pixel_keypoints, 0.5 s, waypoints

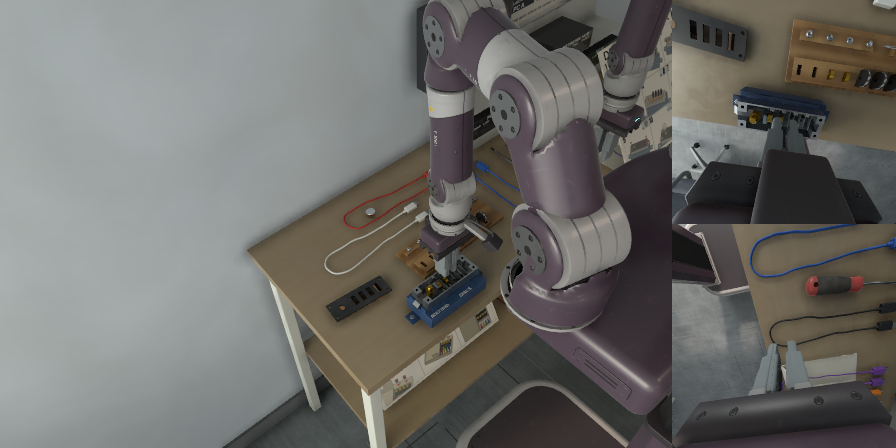R 570 -156 1183, 11 68 72, -59 -54 60, 12. L 212 80 1064, 10 67 73, 80 -49 34, 9. Base. Camera 940, -11 -68 -73

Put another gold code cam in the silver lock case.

R777320501 L607448564611505560598518557 B500500500
